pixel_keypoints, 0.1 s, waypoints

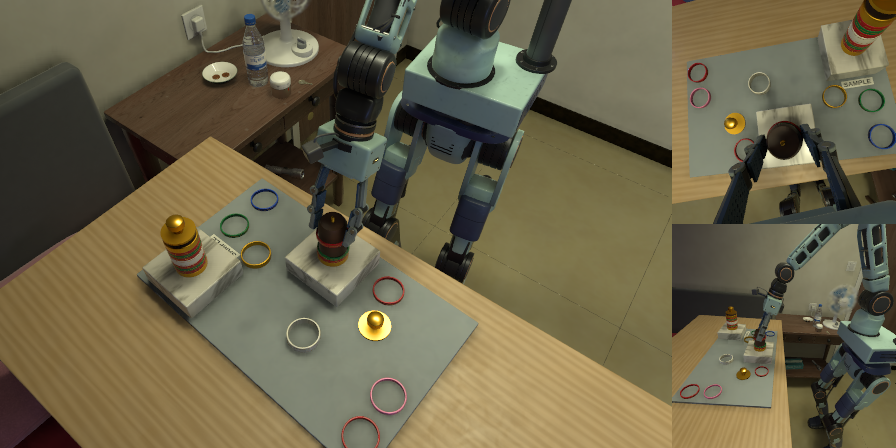R -5 2 882, -17 80 58, -83 -44 35, 59. Base. Camera 830, 0 -63 -78

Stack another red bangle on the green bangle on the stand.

R509433531514530530480503527 B501500500
